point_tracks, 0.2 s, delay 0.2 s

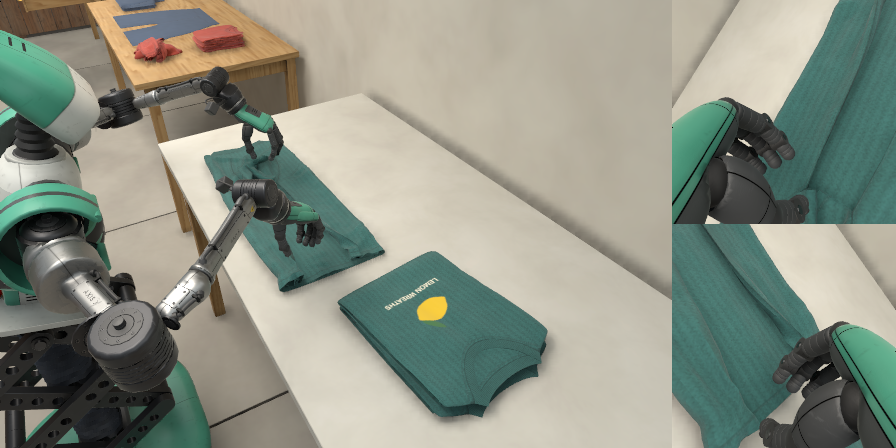R -88 44 1097, 4 80 60, 57 -51 65, 32, tips 15 23 124, 21 70 126, 4 70 125, -13 71 122, -28 72 110. L -196 -185 1382, 2 80 60, -99 -5 10, 33, tips 15 -23 124, 21 -70 125, 4 -70 125, -12 -71 122, -28 -73 109. Base. Camera 793, -4 -80 -60
0: (288.6, 196.7, 1.025)
1: (285.9, 250.3, 1.080)
2: (301.2, 237.2, 1.114)
3: (0.015, 0.023, 0.124)
4: (0.021, 0.070, 0.126)
5: (0.004, 0.070, 0.125)
6: (-0.013, 0.071, 0.122)
7: (-0.028, 0.072, 0.110)
10: (256.7, 112.2, 1.310)
11: (252.2, 153.5, 1.385)
12: (271.4, 154.2, 1.380)
13: (0.015, -0.023, 0.124)
14: (0.021, -0.070, 0.125)
15: (0.004, -0.070, 0.125)
16: (-0.012, -0.071, 0.122)
17: (-0.028, -0.073, 0.109)
base: (0.000, 0.000, 0.000)

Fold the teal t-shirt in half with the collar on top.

0: (279.2, 211.9, 1.038)
1: (279.2, 264.9, 1.091)
2: (289.7, 249.9, 1.129)
7: (-0.028, 0.073, 0.110)
10: (276.9, 124.0, 1.321)
11: (271.9, 163.6, 1.399)
12: (290.2, 165.7, 1.388)
16: (-0.012, -0.071, 0.121)
17: (-0.027, -0.073, 0.109)
